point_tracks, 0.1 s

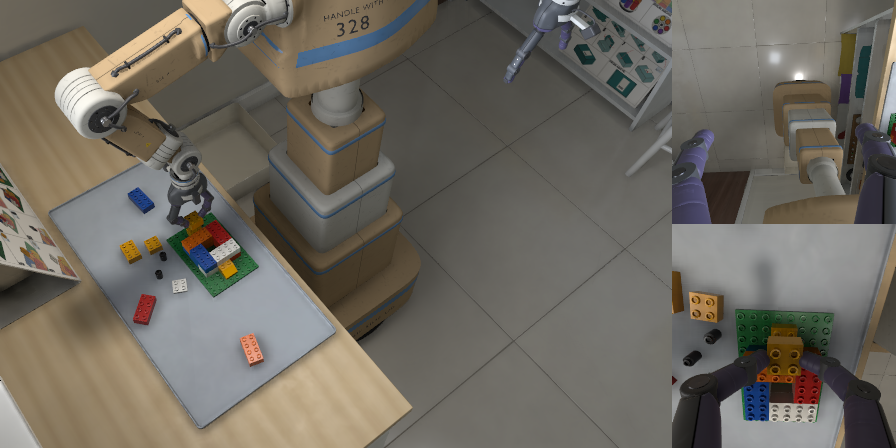R -326 -14 1627, -6 54 84, 76 -52 39, 24, tips 0 -20 145, 0 21 146. L 374 -306 1321, -6 54 84, -78 50 -38, 126, tips 0 75 146, 0 -74 147. Base. Camera 1458, 6 -54 -84
0: (186.1, 186.0, 1.527)
1: (184.1, 221.9, 1.619)
2: (200.4, 211.9, 1.636)
3: (0.000, -0.020, 0.145)
4: (0.000, 0.021, 0.146)
10: (557.5, 6.5, 1.220)
11: (509.5, 74.6, 1.293)
12: (562.7, 42.1, 1.348)
13: (0.000, 0.075, 0.146)
14: (0.000, -0.074, 0.147)
base: (0.000, 0.000, 0.000)

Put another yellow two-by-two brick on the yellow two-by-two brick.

0: (186.4, 189.9, 1.540)
1: (187.2, 223.6, 1.635)
2: (197.9, 217.0, 1.646)
3: (0.000, 0.008, 0.130)
4: (0.000, -0.023, 0.120)
10: (557.3, 6.4, 1.220)
11: (509.4, 74.5, 1.293)
12: (562.6, 42.0, 1.348)
